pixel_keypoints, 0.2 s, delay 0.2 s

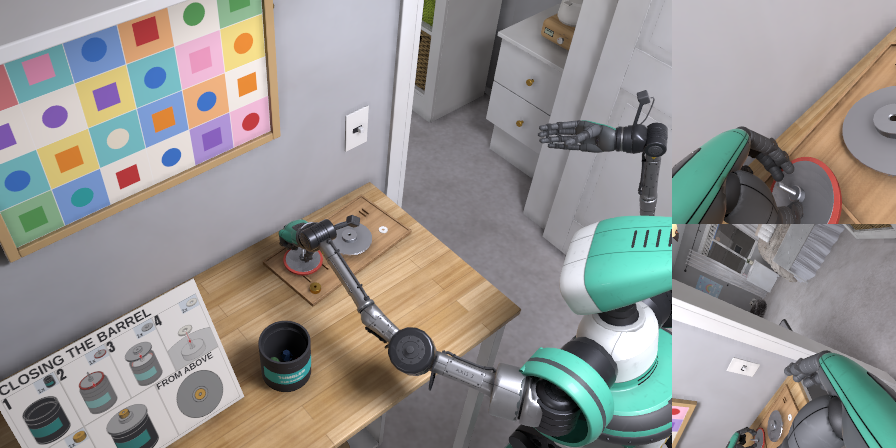R 527 -210 1708, -96 19 -18, -24 -37 90, 96, tips 15 -12 123, 21 106 124, 4 106 125, -13 107 122, -28 104 102. L -84 68 1797, -5 63 78, 47 70 -54, 30, tips 15 -24 124, 24 -69 126, 6 -69 125, -10 -40 66, -21 -39 60. Base. Camera 1394, 1 -69 -72

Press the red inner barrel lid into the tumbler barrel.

R762355500 L467496502471553501462528503t500500500i500500500m500500500r500500500l500500500
